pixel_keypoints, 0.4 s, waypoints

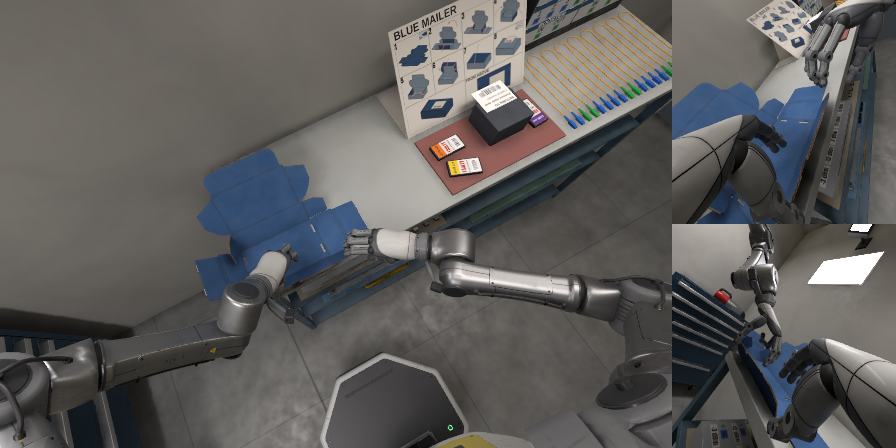R 61 76 878, -56 20 81, -81 -33 -48, 59, tips 12 14 134, 25 88 135, 7 88 135, -11 89 131. L -124 134 879, 6 37 93, -22 91 -35, 89, tips 10 2 134, 25 -103 136, 7 -103 135, -11 -44 72. Base. Camera 1786, -7 -36 -93

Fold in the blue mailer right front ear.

R556533500536551502510536498t500500500i500501500m500501500r500500500 L441563522446610522457552518t500500500i500500500m500500500r500500499 B500500500
